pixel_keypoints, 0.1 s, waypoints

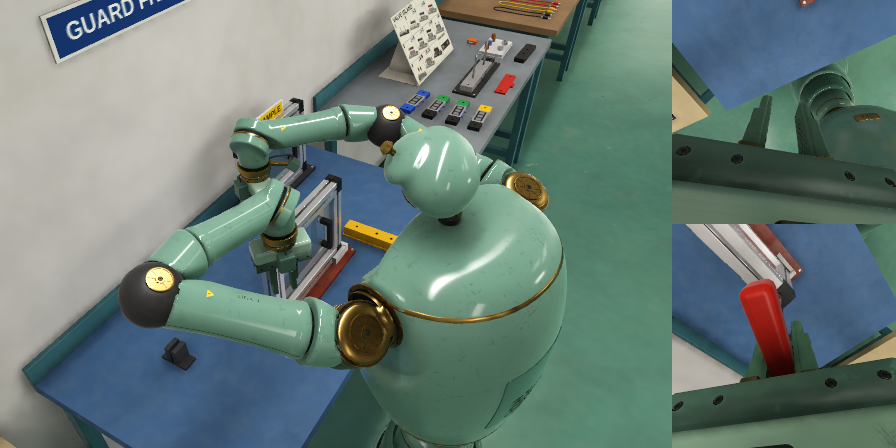R -171 -12 1256, 0 76 65, 50 57 -66, 17. L -105 122 1127, 1 76 66, 93 -25 28, 28. Base. Camera 1201, -1 -75 -66

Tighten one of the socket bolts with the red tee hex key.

R418426501421487496425494505 L444523500 B500501500
